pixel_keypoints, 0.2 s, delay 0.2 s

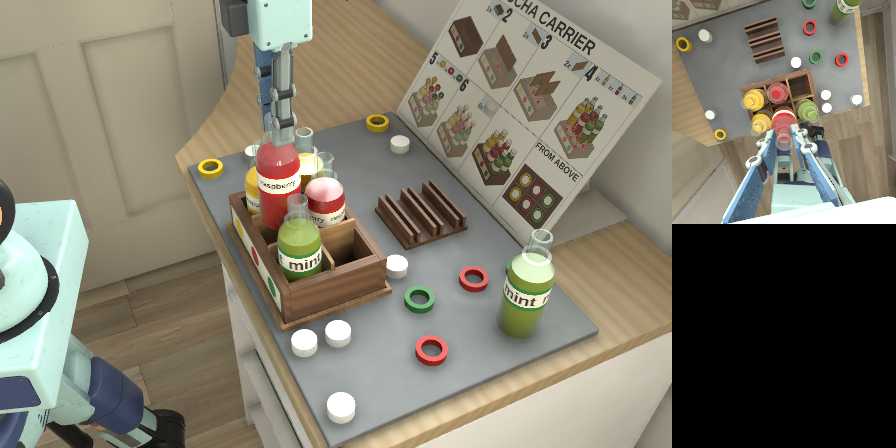R -72 -125 832, -1 73 68, 43 62 -66, 25. Base. Camera 738, 0 -73 -68

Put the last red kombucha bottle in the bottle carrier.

R436218506436343500446362511
